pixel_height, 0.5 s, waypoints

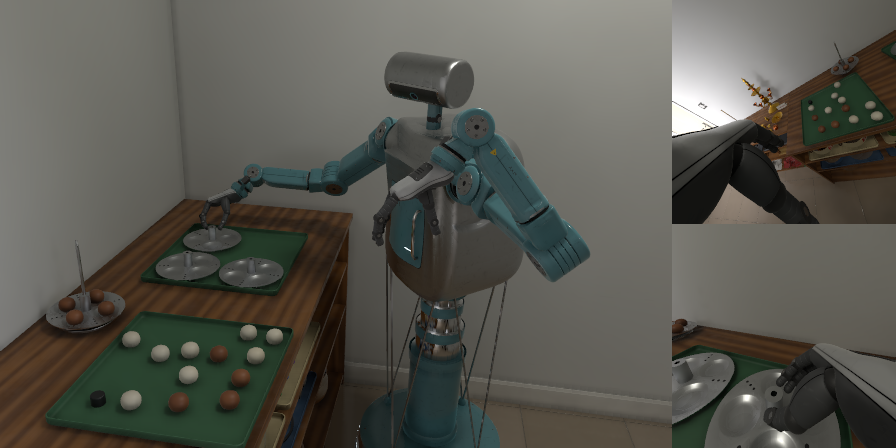R -389 782 1860, -11 76 -64, -98 0 18, 33, tips 15 23 125, 21 70 126, 4 71 125. L 142 439 1030, 0 100 0, 94 0 33, 96, tips 15 12 123, 21 -106 124, 4 -106 125. Base. Camera 841, 1 38 92, 100 -2 0

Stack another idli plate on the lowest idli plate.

R212228048501500500487t500505499i500496500m500490500 L406232402
